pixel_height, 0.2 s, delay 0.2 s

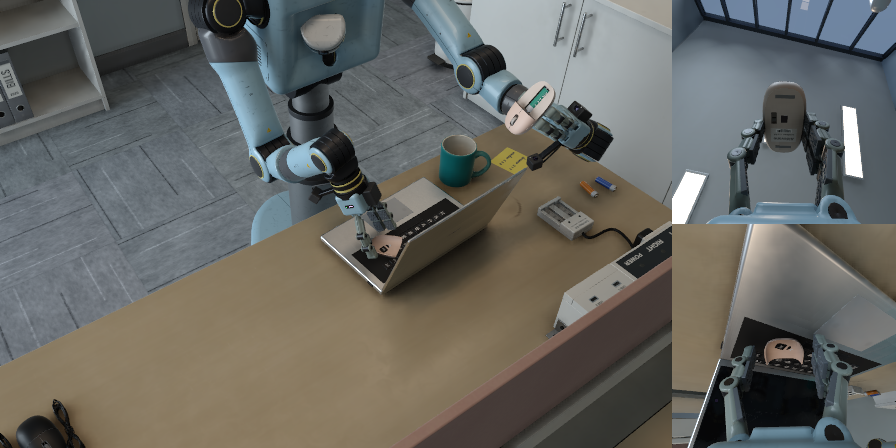R 67 986 955, 40 91 -15, 36 -1 93, 70. L 340 695 996, -69 -63 -37, 42 8 -91, 49. Camera 1022, -2 70 71, 100 2 0

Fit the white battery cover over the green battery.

R379241034500500500488 L534107327500500500495
